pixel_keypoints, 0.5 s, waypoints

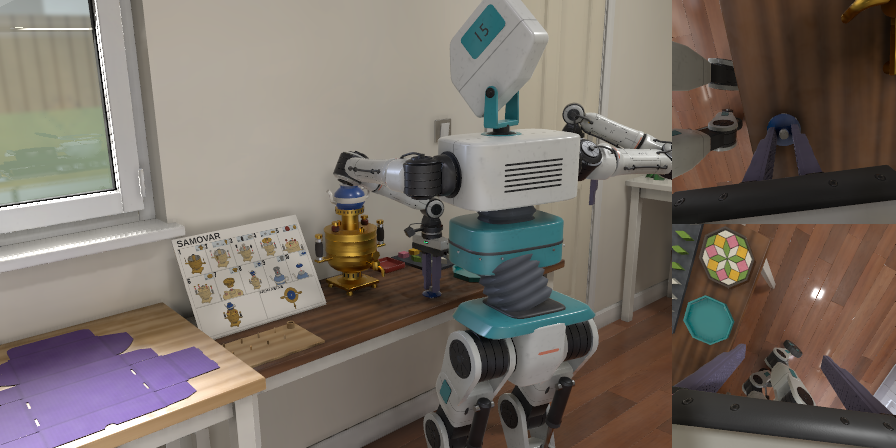R 717 -79 1907, 4 97 25, 80 13 -59, 128. L 304 199 1962, 4 97 25, -60 -18 78, 26. Base. Camera 730, -4 -97 -25

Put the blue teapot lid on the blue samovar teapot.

R732403500 L594536500592588495596590505 B500500500
